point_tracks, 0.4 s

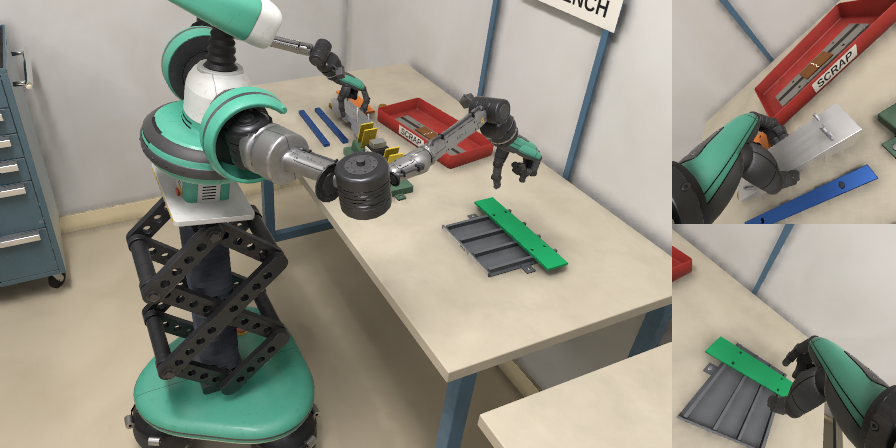R 390 -99 1395, -2 81 58, 92 -22 33, 34, tips 15 13 125, 15 80 125, 6 44 74, -10 40 66, -21 39 60. L 52 -350 1939, -3 82 58, -92 21 -34, 45, tips 15 -16 124, 24 -76 125, 6 -76 125, -10 -41 57, -22 -41 52. Base. Camera 1750, 2 -81 -58
0: (519.7, 130.6, 1.324)
1: (499.5, 181.3, 1.386)
2: (519.4, 176.5, 1.403)
3: (0.015, 0.013, 0.125)
4: (0.015, 0.080, 0.125)
5: (0.006, 0.044, 0.074)
6: (-0.010, 0.040, 0.066)
7: (-0.021, 0.039, 0.060)
10: (353.3, 73.7, 1.870)
11: (342.0, 112.1, 1.928)
12: (361.1, 109.0, 1.950)
13: (0.015, -0.016, 0.124)
14: (0.024, -0.076, 0.125)
15: (0.006, -0.076, 0.125)
16: (-0.010, -0.041, 0.057)
17: (-0.022, -0.041, 0.052)
base: (0.000, 0.000, 0.000)

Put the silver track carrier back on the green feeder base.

0: (519.5, 130.8, 1.323)
1: (499.1, 181.4, 1.384)
2: (519.3, 176.7, 1.402)
3: (0.014, 0.014, 0.125)
10: (357.9, 52.8, 1.792)
11: (348.5, 93.1, 1.854)
12: (363.8, 90.7, 1.871)
13: (0.019, -0.060, 0.108)
14: (0.022, -0.053, 0.119)
15: (0.005, -0.054, 0.117)
16: (-0.011, -0.042, 0.056)
17: (-0.022, -0.042, 0.051)
